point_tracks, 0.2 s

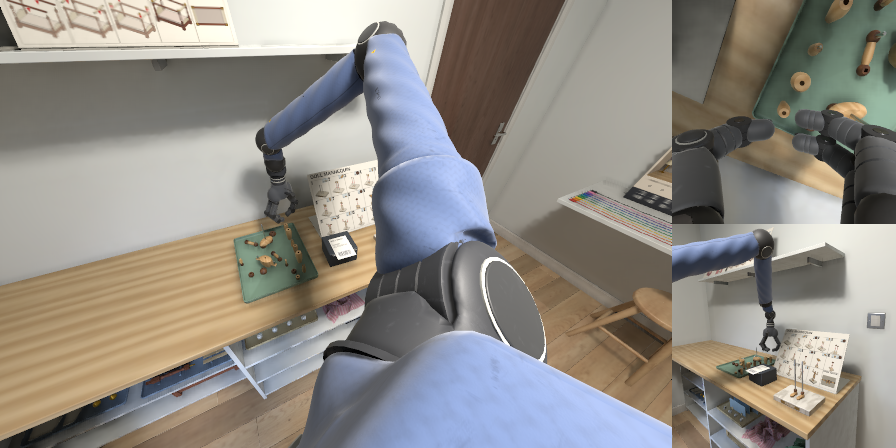R -234 -30 1012, -1 78 62, -66 46 -60, 20, tips 0 -22 159, 15 21 160, -15 21 160. Base. Head -56 40. Camera 724, 0 -76 -65
0: (279.4, 193.4, 0.937)
1: (286.7, 214.3, 1.024)
2: (279.6, 218.3, 0.999)
3: (0.000, -0.022, 0.159)
4: (0.015, 0.021, 0.160)
5: (-0.015, 0.021, 0.160)
base: (0.000, 0.000, 0.000)
head: (-0.981, 0.695)

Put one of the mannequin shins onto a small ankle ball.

0: (280.5, 197.6, 0.951)
1: (287.3, 217.8, 1.039)
2: (280.4, 221.8, 1.015)
5: (-0.015, 0.020, 0.160)
head: (-0.978, 0.695)
